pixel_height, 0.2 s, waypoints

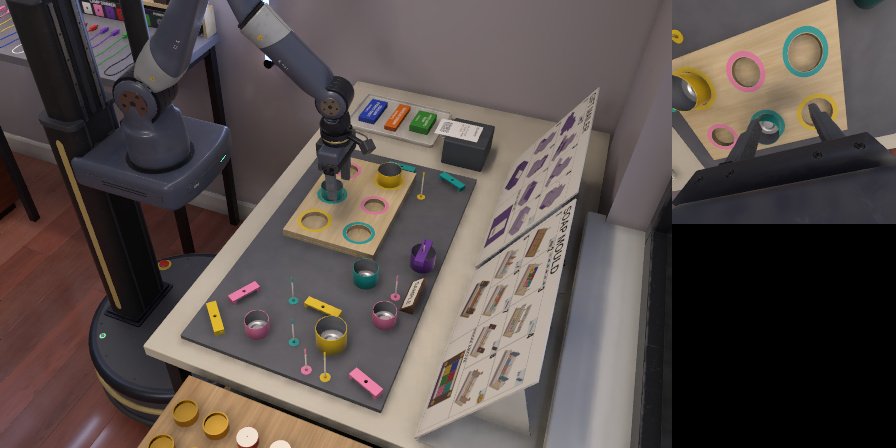R 7 862 1091, 4 100 -2, -38 0 -92, 70. Base. Camera 971, 0 67 74, 100 0 0

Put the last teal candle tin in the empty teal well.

R344197111501500501500 B500500500
